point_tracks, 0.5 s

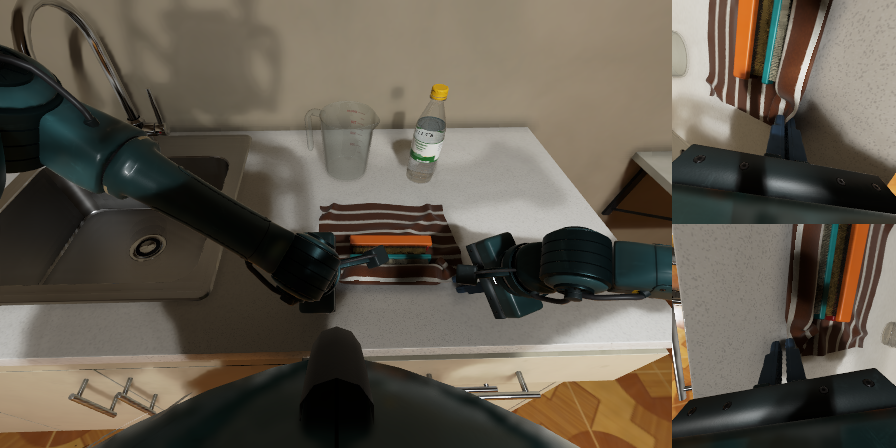R 217 101 544, -22 29 93, -30 -93 21, 8. L -18 90 555, 7 20 98, -1 98 -20, 2. Base. Head 0 48. Camera 1403, 0 -67 -74
0: (514.2, 271.9, 0.432)
1: (465.0, 289.8, 0.541)
2: (458.8, 274.2, 0.547)
10: (315.5, 270.5, 0.437)
11: (324.5, 281.0, 0.552)
12: (324.6, 268.1, 0.557)
base: (0.000, 0.000, 0.000)
head: (0.002, 0.838)

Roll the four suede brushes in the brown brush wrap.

0: (517.5, 279.0, 0.429)
1: (465.1, 290.4, 0.541)
2: (460.0, 276.3, 0.545)
10: (315.4, 276.9, 0.435)
11: (324.5, 284.3, 0.551)
12: (324.6, 270.9, 0.555)
head: (0.002, 0.836)
